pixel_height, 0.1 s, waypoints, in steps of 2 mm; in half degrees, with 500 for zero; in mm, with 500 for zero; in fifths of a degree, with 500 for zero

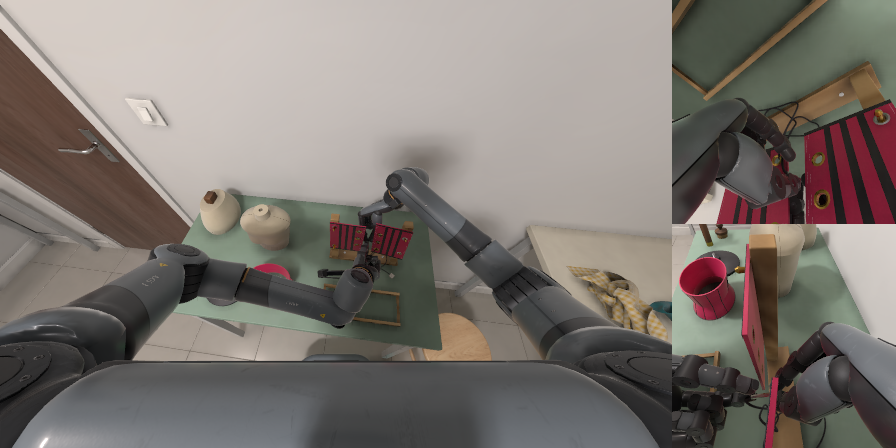R 104 628 378, -3 84 -54, -80 30 51, 0, tips 16 39 123, 24 53 125, 6 44 68, -13 42 61. L 96 632 334, 21 15 97, -30 -93 21, 5, tips 16 -31 124, 25 -62 124, 6 -44 75, -13 -40 67. Head 0 56. Camera 1574, 0 83 56, 100 0 0

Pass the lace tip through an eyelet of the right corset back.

R368236473t502505498i499495498m500500501r500500499 L367248471500500500501t500500500i500500500m500500500r500500500 E498501
